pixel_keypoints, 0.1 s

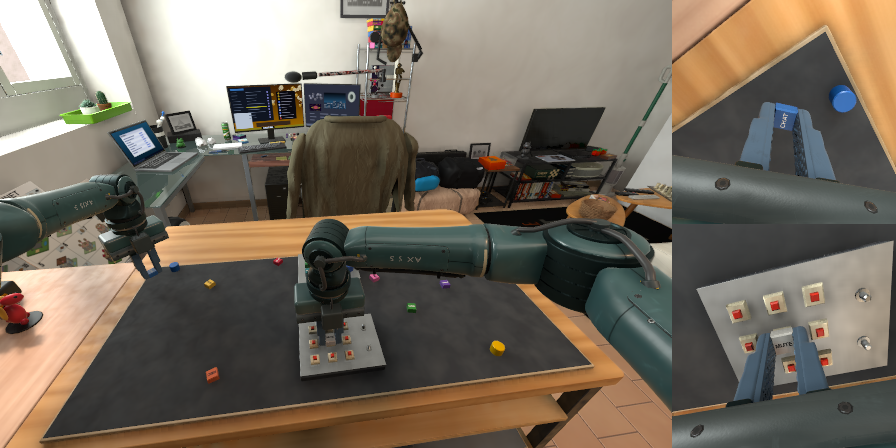R -11 207 507, 1 85 53, 99 -8 12, 18. L -441 110 653, 0 85 53, 63 -41 66, 18. Base. Camera 495, 0 -85 -53

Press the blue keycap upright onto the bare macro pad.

R492594498488665500498663496 L293494487318556480309562497 B500500500
